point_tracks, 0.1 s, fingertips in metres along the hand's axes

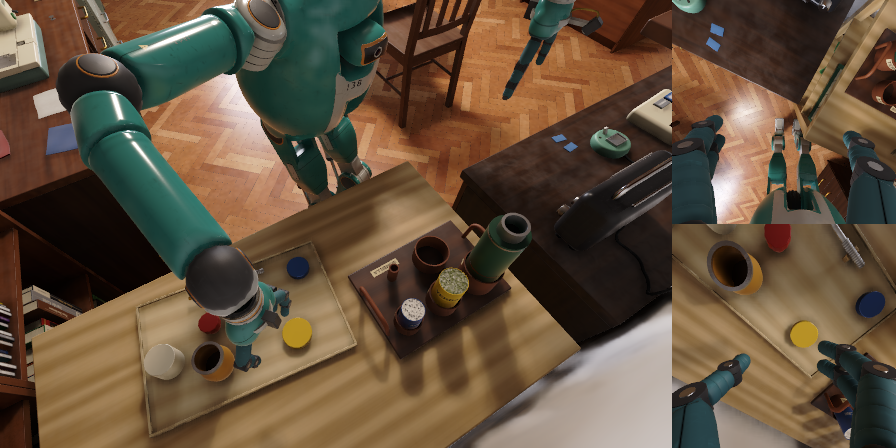R -117 185 583, 5 54 84, 34 -80 49, 74, tips 0 -46 145, 12 45 146, -12 45 147. L 389 -314 716, 3 54 84, -61 68 -41, 126, tips 0 75 145, 12 -74 147, -12 -74 147. Base. Camera 742, -3 -53 -84
0: (247.1, 309.4, 0.482)
1: (253.6, 359.8, 0.560)
2: (277.7, 306.7, 0.606)
3 thumb: (0.000, -0.046, 0.145)
4 index: (0.012, 0.045, 0.146)
5 middle: (-0.012, 0.045, 0.147)
10: (550.8, 11.4, 0.614)
11: (507.9, 90.5, 0.685)
12: (534.8, 55.5, 0.746)
13 thumb: (0.000, 0.075, 0.145)
14 index: (0.012, -0.074, 0.147)
15 middle: (-0.012, -0.074, 0.147)
base: (0.000, 0.000, 0.000)

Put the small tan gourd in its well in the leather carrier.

0: (206.0, 320.2, 0.480)
1: (216.7, 369.2, 0.558)
2: (245.3, 315.5, 0.604)
10: (550.9, 11.5, 0.614)
11: (507.9, 90.6, 0.686)
12: (534.9, 55.5, 0.746)
